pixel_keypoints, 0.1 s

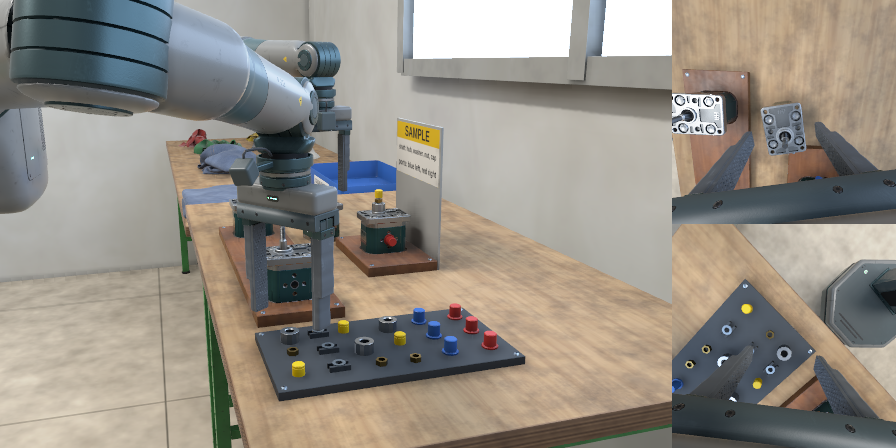R -60 111 835, 1 97 25, -80 -14 59, 95. L -33 -77 1348, 1 97 24, 89 -12 43, 95. Base. Camera 368, -1 -97 -25

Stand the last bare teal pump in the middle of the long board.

L482385507507465506459474507 B500500500
